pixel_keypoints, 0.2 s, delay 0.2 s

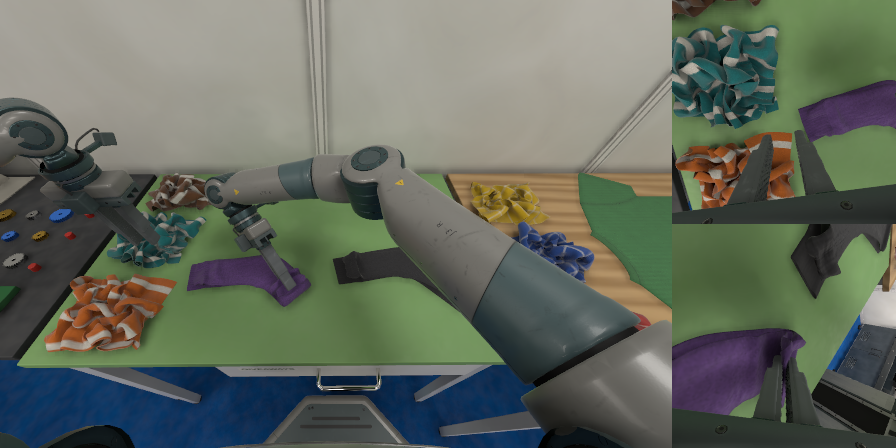R -115 144 601, 50 85 18, 49 -10 -87, 6. L -428 31 555, 8 66 75, 100 -5 -6, 30. Base. Head 0 48. Camera 1373, 0 -67 -75

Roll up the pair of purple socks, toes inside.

R426527493450587501456590481 L267460501 B500500500
